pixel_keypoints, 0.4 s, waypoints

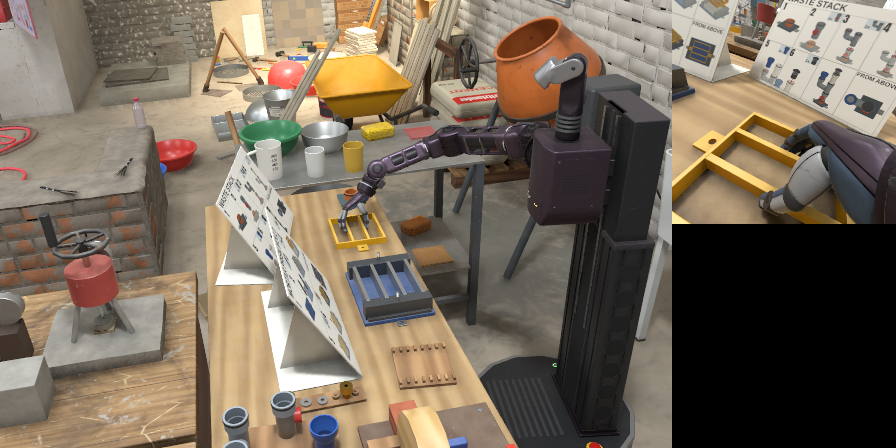R 64 12 2076, 13 99 7, -98 14 -14, 53, tips 13 6 105, 18 71 106, 4 72 105, -11 72 102, -23 75 91. Base. Camera 1031, -6 -88 -48

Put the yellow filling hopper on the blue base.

R514439494526492493510496495t505551481i499471493m500485497r500493500l500496501 B500500500
